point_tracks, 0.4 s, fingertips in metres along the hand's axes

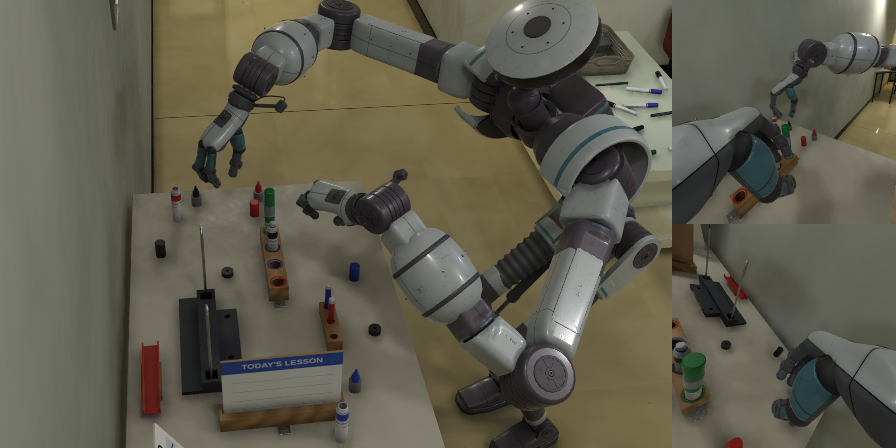R -269 -118 2128, -4 79 62, -77 37 -51, 33, tips 21 31 153, 34 85 155, 9 85 155. L -18 -22 1977, -8 35 93, 89 44 -9, 31, tips 21 -32 153, 34 -83 154, 9 -83 154. Base. Camera 1384, 4 -78 -62
0: (220.0, 130.5, 2.054)
1: (231.4, 169.6, 2.141)
2: (212.7, 177.2, 2.114)
3 thumb: (0.021, 0.031, 0.153)
4 index: (0.034, 0.085, 0.155)
5 middle: (0.009, 0.085, 0.155)
10: (330.5, 192.4, 1.865)
11: (336.9, 218.2, 1.974)
12: (316.4, 208.2, 1.979)
13 thumb: (0.021, -0.032, 0.153)
14 index: (0.034, -0.083, 0.154)
15 middle: (0.009, -0.083, 0.154)
base: (0.000, 0.000, 0.000)

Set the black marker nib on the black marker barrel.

0: (200.0, 129.0, 2.125)
1: (211.9, 167.1, 2.212)
2: (192.8, 173.6, 2.187)
3 thumb: (0.021, 0.032, 0.153)
4 index: (0.034, 0.084, 0.155)
5 middle: (0.009, 0.084, 0.155)
10: (326.4, 180.4, 1.881)
11: (334.3, 219.3, 1.971)
12: (315.3, 208.0, 1.987)
14 index: (0.034, -0.084, 0.154)
15 middle: (0.009, -0.084, 0.154)
